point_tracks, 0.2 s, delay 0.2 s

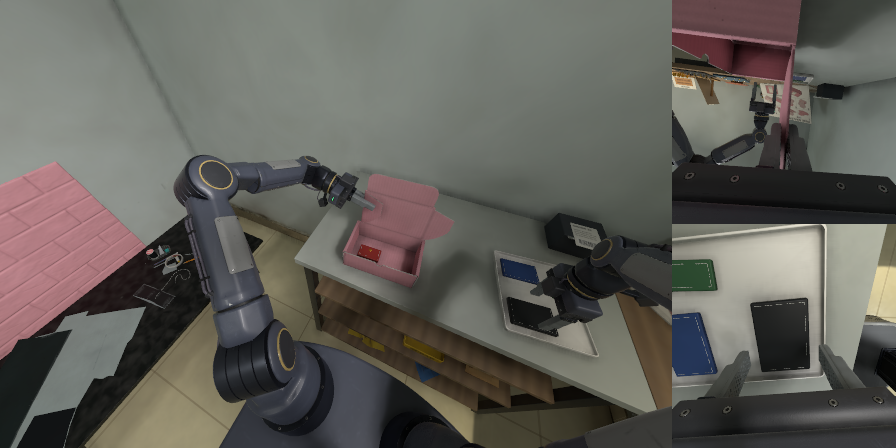R 512 210 558, 1 66 75, -33 71 -62, 79. L 107 -58 673, 87 48 -7, 41 -65 63, 7. Base. Camera 618, 0 -67 -75
0: (579.6, 285.4, 0.468)
1: (535.9, 289.4, 0.589)
2: (545.7, 327.1, 0.527)
10: (335.7, 185.1, 0.682)
11: (372.0, 201.1, 0.682)
12: (369.2, 206.5, 0.665)
base: (0.000, 0.000, 0.000)

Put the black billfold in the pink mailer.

0: (576.7, 286.9, 0.474)
1: (533.5, 289.6, 0.596)
2: (543.5, 329.3, 0.531)
10: (335.6, 185.1, 0.682)
11: (371.8, 201.3, 0.681)
12: (369.3, 206.2, 0.665)
